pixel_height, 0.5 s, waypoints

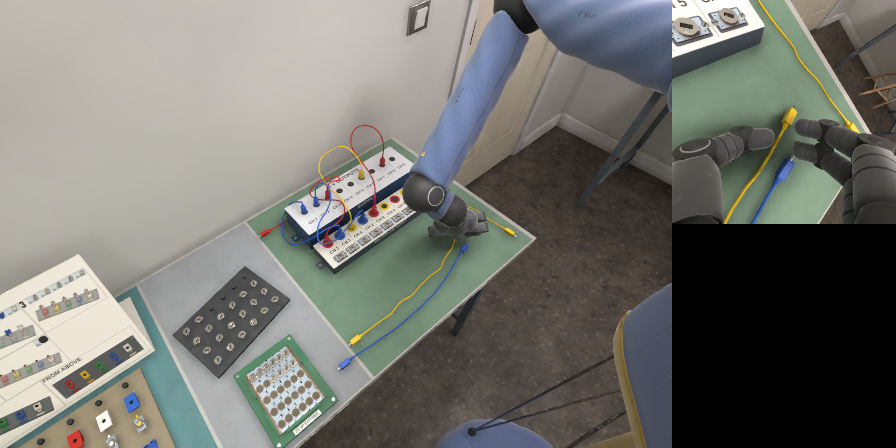R 325 892 661, 34 84 41, 93 -35 -6, 21, tips 0 -23 158, 15 21 160, -15 21 160. Base. Camera 921, -3 79 62, 100 4 0

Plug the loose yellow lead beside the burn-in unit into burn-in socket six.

R459229035467413451499t500499501i500500500m500499500 B500500500
